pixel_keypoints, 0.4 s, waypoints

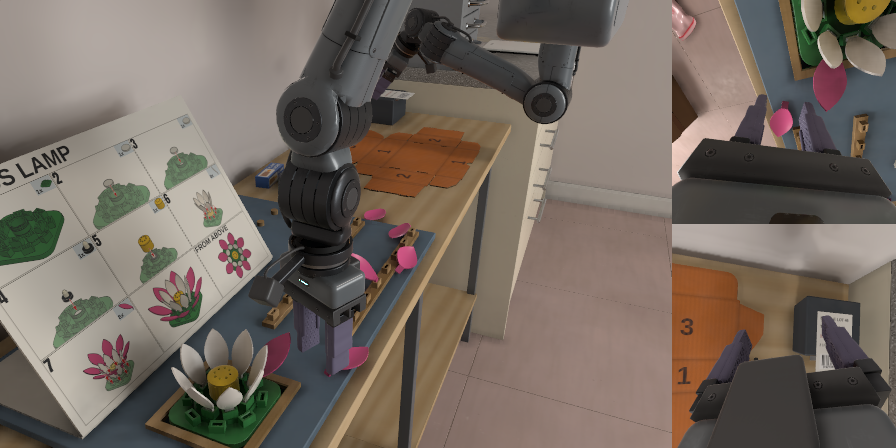R 113 -383 1567, -47 52 71, 19 -72 67, 94. L -16 150 692, 0 88 47, -67 -35 66, 43. Base. Camera 512, 0 -89 -46

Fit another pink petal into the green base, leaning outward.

R565240500 L484575517469681514502720514 B500500500
